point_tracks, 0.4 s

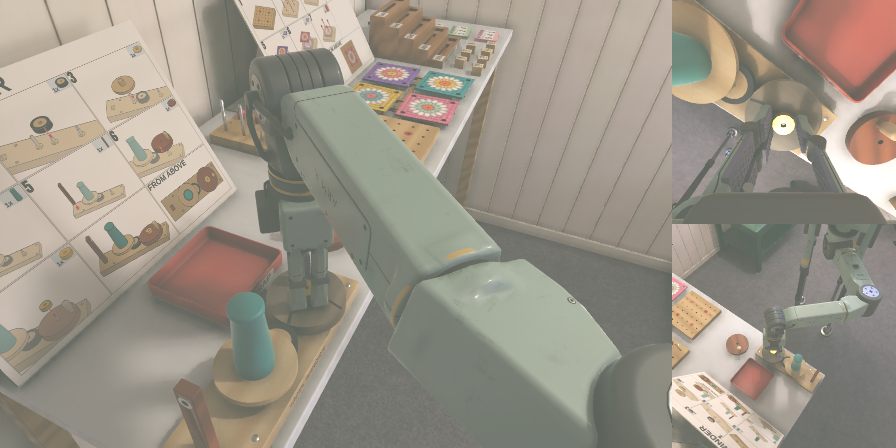R -37 71 574, -1 76 64, -22 -63 75, 29. Camera 485, 1 -77 -64
0: (300.9, 203.8, 0.497)
1: (308.1, 296.6, 0.556)
2: (301.3, 267.5, 0.593)

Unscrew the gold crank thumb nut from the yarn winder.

0: (301.1, 203.9, 0.497)
1: (314.5, 290.3, 0.564)
2: (295.2, 273.5, 0.585)
